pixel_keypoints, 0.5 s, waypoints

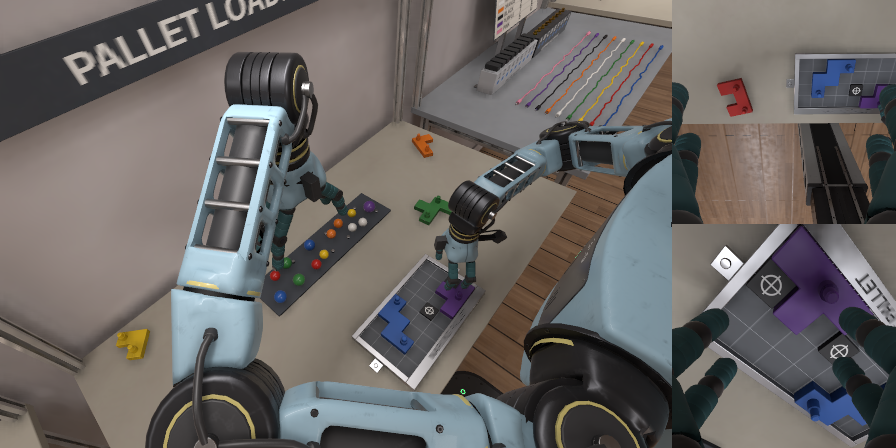R 270 106 799, 7 65 76, 5 75 -65, 66, tips 18 -41 131, 19 41 131, -19 42 131, -19 -41 131. L -49 5 512, 8 64 76, 69 -59 42, 112, tips 19 66 131, 19 -66 131, -19 -66 131, -19 66 131. Base. Camera 1651, -8 -64 -76

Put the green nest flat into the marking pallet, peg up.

R614418692602452665611483682t500501500i500499500m500498500r500500500 L453411501498466501434544501
